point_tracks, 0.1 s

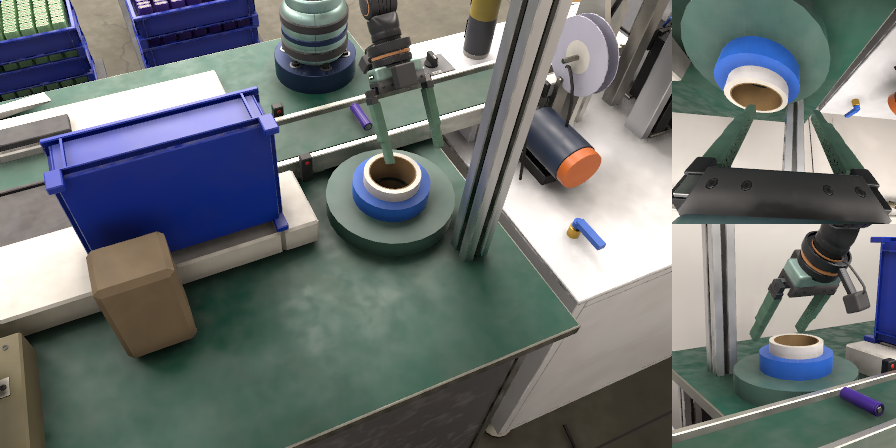R 127 -123 937, 26 94 21, 91 -32 27, 80. Camera 753, 0 -64 -77
0: (394.9, 74.4, 0.911)
1: (385.6, 156.3, 0.924)
2: (439.0, 139.0, 0.950)

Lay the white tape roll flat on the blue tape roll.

0: (396.1, 52.6, 0.884)
1: (386.4, 137.3, 0.897)
2: (441.6, 120.1, 0.923)
